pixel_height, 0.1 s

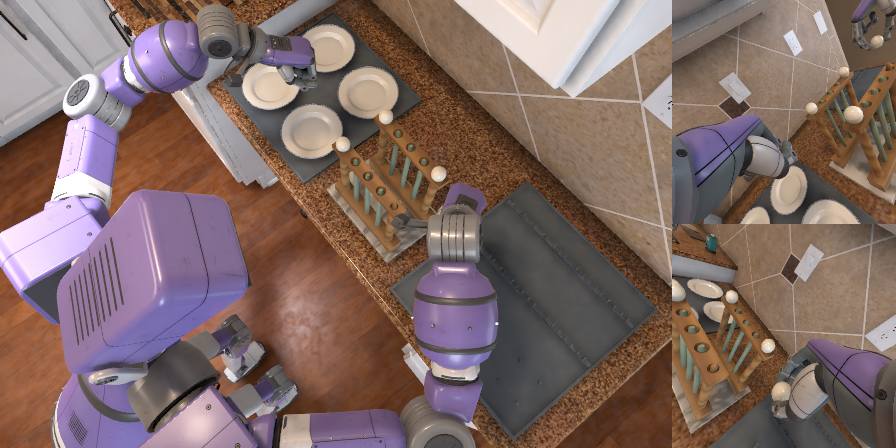R 171 817 292, 0 100 0, 46 0 89, 22, tips 14 27 124, 24 64 125, 6 65 125, -10 42 56. L -100 815 602, 19 98 4, -96 19 -21, 0, tips 35 -65 102, 21 -42 63, 5 -40 64, -10 -38 59. Base. Camera 1118, -5 94 33, 100 5 0

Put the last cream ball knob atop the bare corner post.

R425206305501496500485t501510498i499495498m500495498r500499500 L306082302t500500500i500500500m500500500r500500501 B500500500
